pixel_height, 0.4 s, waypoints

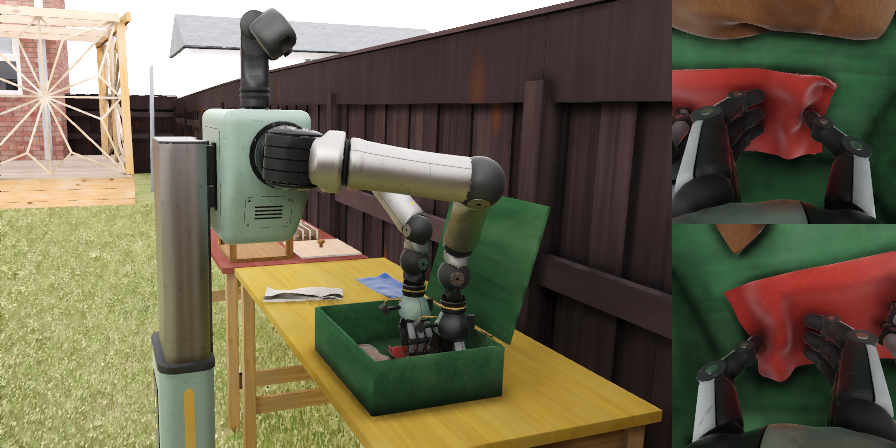R 280 606 1413, 1 100 0, -33 0 95, 45, tips 0 -33 145, 23 31 146, 0 31 147, -23 31 147. L 202 606 1546, -1 100 0, -33 0 94, 46, tips 0 32 145, 23 -31 147, 0 -31 147, -23 -31 147. Base. Camera 634, 0 18 98, 100 -1 0

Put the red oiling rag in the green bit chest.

R450369027501501500514t500491500i500508500m500509500r500509500 L410348027499501500514t500509500i500490500m500491500r500492500 B500500500
